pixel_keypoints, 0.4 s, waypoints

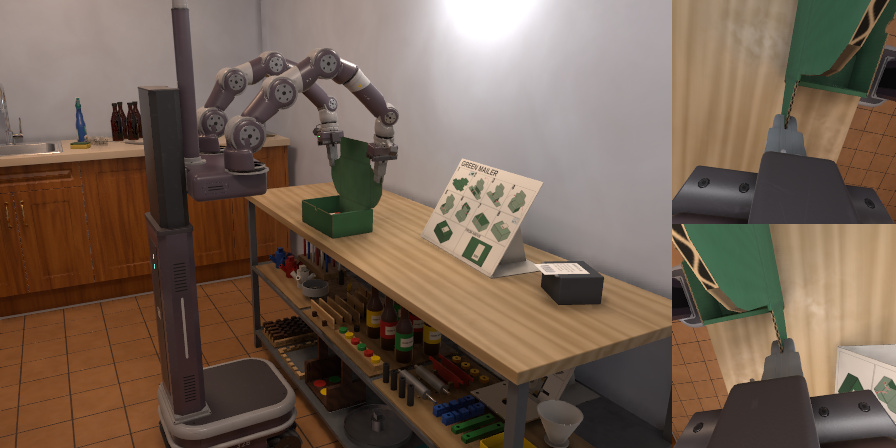R 145 -155 1962, -9 89 45, 89 -13 44, 2. L -10 -237 2245, 11 99 10, -89 14 -44, 2. Base. Camera 602, -1 -96 -28

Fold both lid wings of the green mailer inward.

R544382499539431501541431498 L491363498494408499497409498 B500500500
